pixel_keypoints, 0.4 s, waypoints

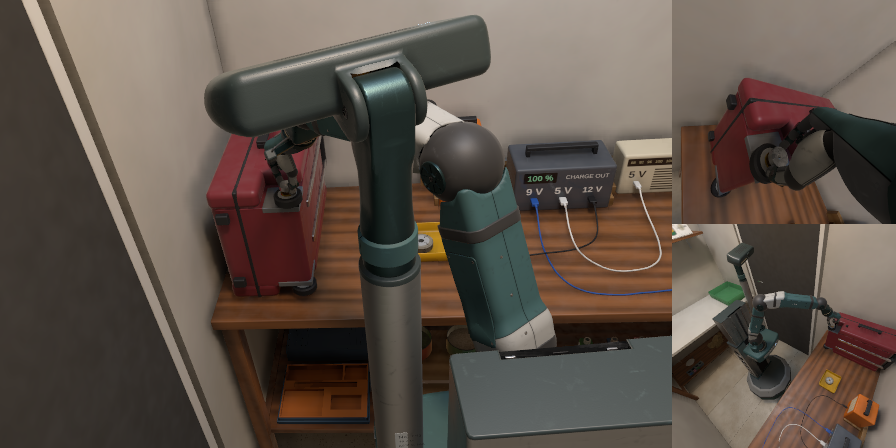R -100 -80 1167, 10 78 62, -57 -47 68, 18, tips 15 25 124, 15 71 125, 6 45 63. Base. Camera 1643, -10 -79 -61

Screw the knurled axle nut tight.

R434364495450449493439435497t500496500i500501501m500499509 B500500500
